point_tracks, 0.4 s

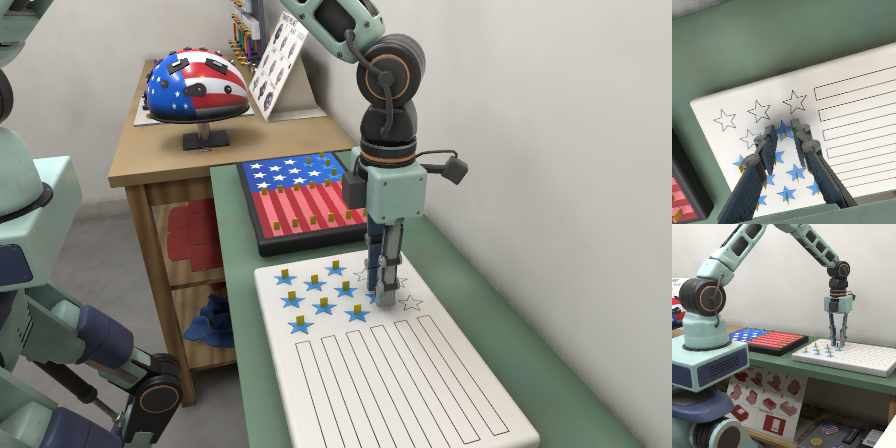R 61 81 635, 1 86 50, 28 48 -83, 24. Base. Camera 442, -1 -87 -50
0: (384.1, 204.1, 0.574)
1: (374.3, 273.3, 0.653)
2: (386.0, 292.5, 0.616)
base: (0.000, 0.000, 0.000)

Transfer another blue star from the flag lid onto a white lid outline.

0: (381.1, 175.4, 0.570)
1: (371.6, 248.6, 0.649)
2: (383.2, 266.3, 0.612)
